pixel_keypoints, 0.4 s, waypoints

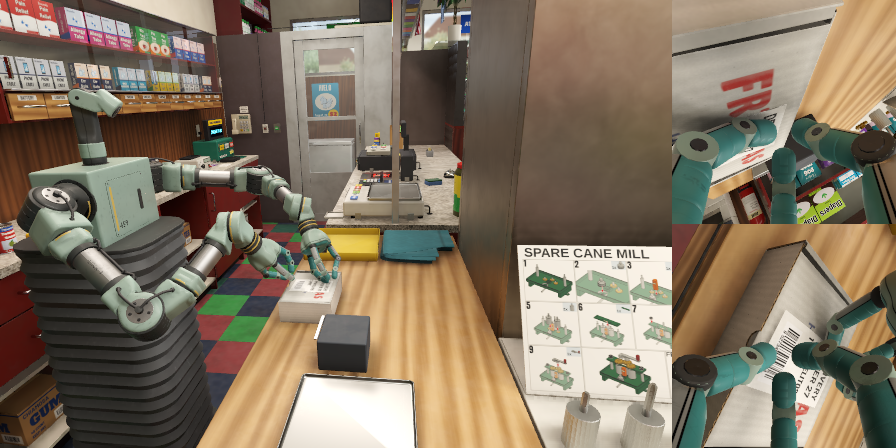R -139 144 1148, 52 57 63, 84 -45 -29, 14, tips 0 -15 147, 13 7 146, -14 8 146. L -22 153 1162, 38 84 -37, 91 -27 32, 14, tips 0 15 147, 12 -8 146, -13 -8 147. Base. Camera 582, -4 -95 -30

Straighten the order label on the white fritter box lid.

R421532507445574494456562493i500500500m500501500 L479528504502576507486584502t500500500i526496506m500500500 B500500500
